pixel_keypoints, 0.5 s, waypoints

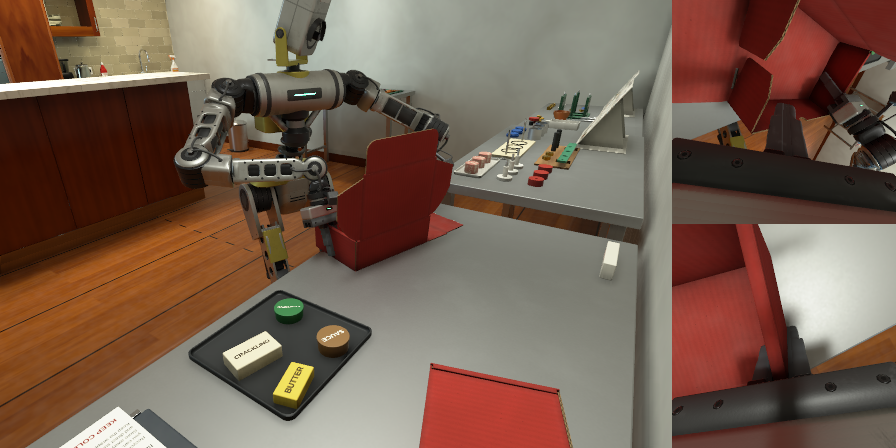R -5 66 1012, 23 97 12, -80 26 -53, 9. L 173 -90 1124, -53 85 -9, -49 -39 -78, 0. Base. Camera 1301, -1 -91 -42

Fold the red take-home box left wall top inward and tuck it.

R486469502501537498494540503 L620407566596447556598454554
